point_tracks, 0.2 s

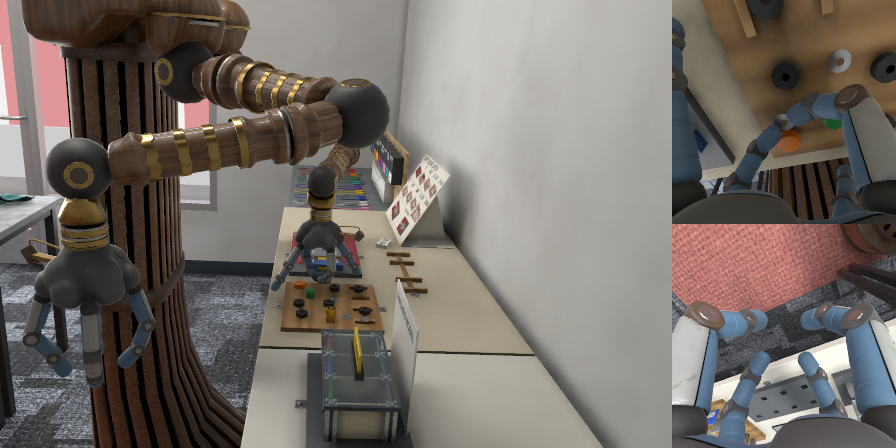R -349 198 820, -5 96 29, 93 -6 37, 60, tips 0 -40 179, 40 0 179, 0 40 179, -40 0 179. L -51 157 1572, -5 96 29, 54 27 -80, 16, tips 0 17 163, 129 0 170, 0 -18 163, -131 0 170. Base. Camera 644, 5 -96 -29
0: (88.2, 283.1, 0.785)
1: (63.9, 363.8, 0.805)
2: (123.6, 355.4, 0.835)
3: (0.000, -0.040, 0.179)
4: (0.040, 0.000, 0.179)
5: (0.000, 0.040, 0.179)
6: (-0.040, 0.000, 0.179)
10: (318.6, 238.5, 1.537)
11: (320.0, 281.7, 1.558)
12: (313.5, 277.2, 1.587)
13: (0.000, 0.017, 0.163)
14: (0.129, 0.000, 0.170)
15: (0.000, -0.018, 0.163)
16: (-0.131, 0.000, 0.170)
base: (0.000, 0.000, 0.000)

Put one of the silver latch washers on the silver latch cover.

0: (88.3, 283.1, 0.786)
1: (64.1, 363.8, 0.806)
2: (123.6, 355.4, 0.835)
3: (0.000, -0.039, 0.179)
10: (320.2, 231.2, 1.557)
11: (320.2, 273.0, 1.583)
12: (316.4, 270.4, 1.600)
13: (0.000, 0.014, 0.160)
14: (0.124, 0.000, 0.173)
15: (0.000, -0.012, 0.159)
16: (-0.130, 0.000, 0.170)
